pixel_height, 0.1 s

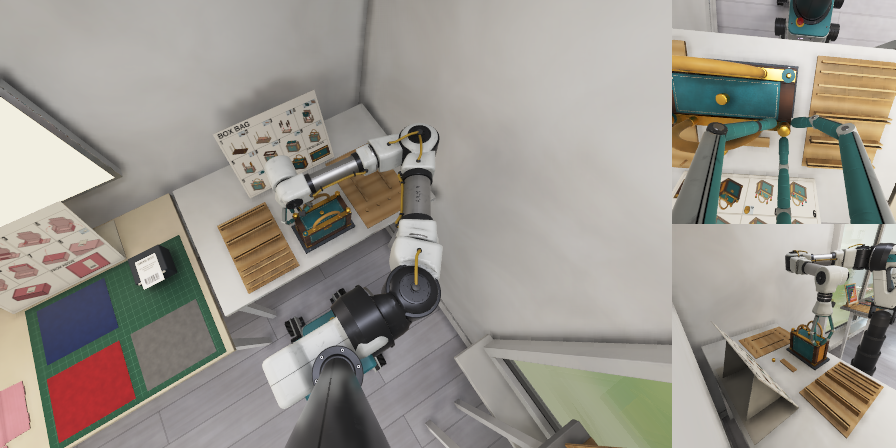R -151 967 406, -1 100 0, -100 -1 -9, 26, tips 0 -19 200, 17 9 200, -17 9 199. Base. Camera 1113, 0 93 36, 100 0 0

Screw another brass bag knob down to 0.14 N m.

R294214146500500500491t500505500i495498500m504498500 B500500500
